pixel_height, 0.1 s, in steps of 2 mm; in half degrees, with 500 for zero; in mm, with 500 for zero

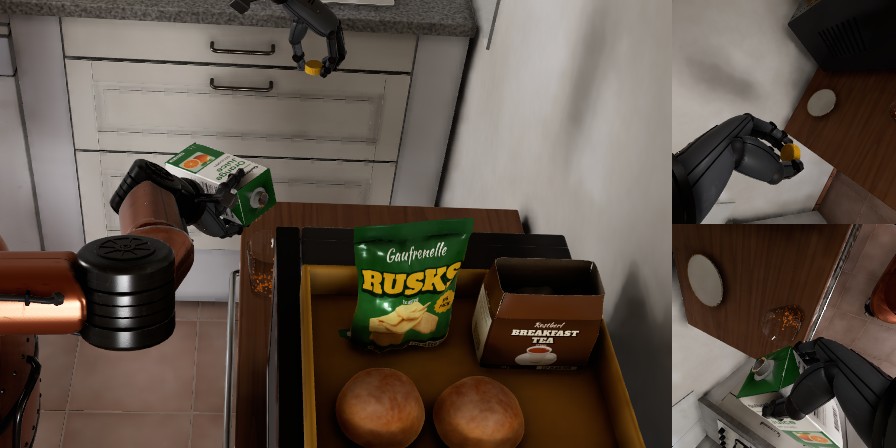R -46 966 1082, 55 6 83, 5 99 -11, 58, tips 3 5 103, 18 74 105, 4 77 106, -10 80 102. L 42 839 1240, 1 100 -1, -97 1 26, 21, tips 13 -23 104, 17 -57 105, 4 -56 105, -11 -52 102. Camera 2019, 6 68 73, 100 -9 0

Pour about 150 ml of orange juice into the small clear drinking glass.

R243202521504500504485t511538492i499475497m500481497r499494500 L312065590500500500485t501487497i500508498m500505498r500500500
